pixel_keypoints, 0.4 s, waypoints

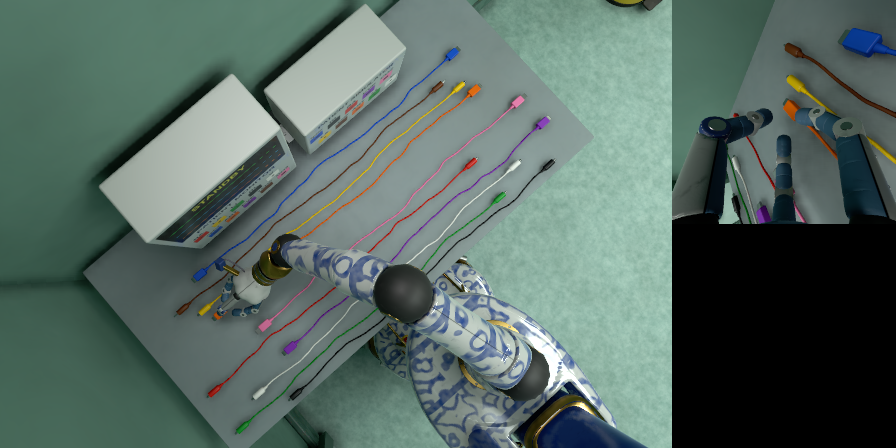R -258 198 1214, -63 56 54, 45 -31 84, 29, tips 0 -23 146, 20 11 147, -20 11 147. Base. Camera 1274, 0 -8 -100

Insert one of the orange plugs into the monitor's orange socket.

R412591522380636518394620522t500500500i500500500m500500500 B500500500
